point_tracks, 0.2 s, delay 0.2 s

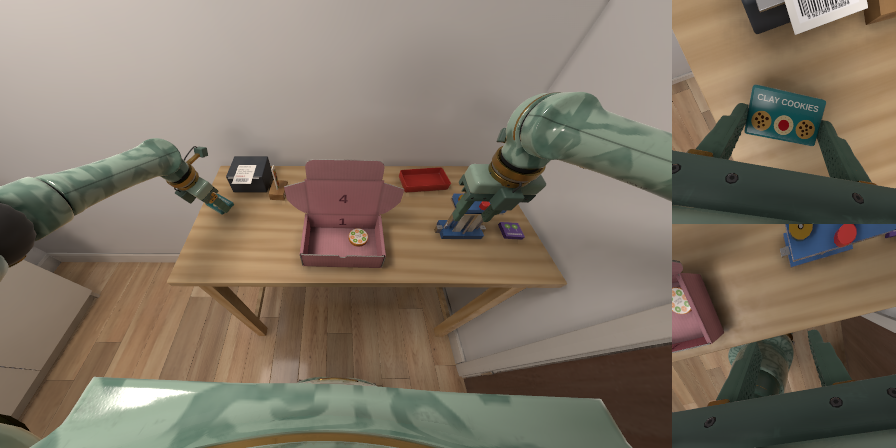R 284 -19 485, 1 53 85, 100 3 -3, 50. L -364 -64 708, 14 40 91, 84 43 -32, 73. Base. Head 2 53. Camera 1409, 0 -60 -80
0: (507.2, 172.6, 0.383)
1: (454.6, 213.4, 0.486)
2: (488.7, 214.3, 0.484)
10: (186.6, 179.2, 0.599)
11: (225.7, 208.1, 0.693)
12: (204.8, 195.7, 0.723)
base: (0.000, 0.000, 0.000)
head: (0.036, 0.925)

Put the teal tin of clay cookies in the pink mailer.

0: (507.3, 172.7, 0.383)
1: (454.7, 213.4, 0.486)
2: (488.8, 214.4, 0.484)
10: (193.8, 176.1, 0.526)
11: (236.2, 207.3, 0.623)
12: (210.8, 196.1, 0.647)
